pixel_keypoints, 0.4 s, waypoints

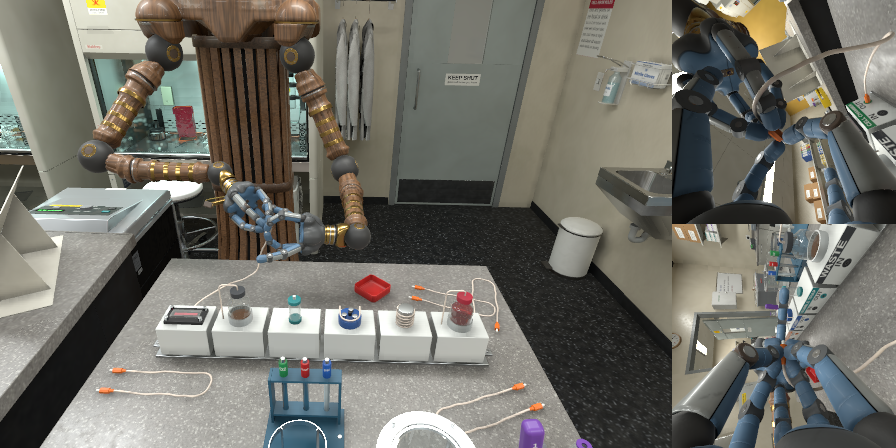R -219 0 1216, 61 60 -51, 38 35 86, 7, tips 0 -13 179, 13 0 180, 0 13 180, -14 0 179. L -212 22 1192, -99 -6 -15, -14 76 63, 4, tips 0 11 162, 116 0 177, -1 -12 163, -115 0 177. Base. Camera 812, 2 -88 -47

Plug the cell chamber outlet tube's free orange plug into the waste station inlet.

R408466500424495495431503504t500494499i507500499m500507498r495500499 L468513500428512498428507503t500497498i500500500m501504497r499500499 B500500500
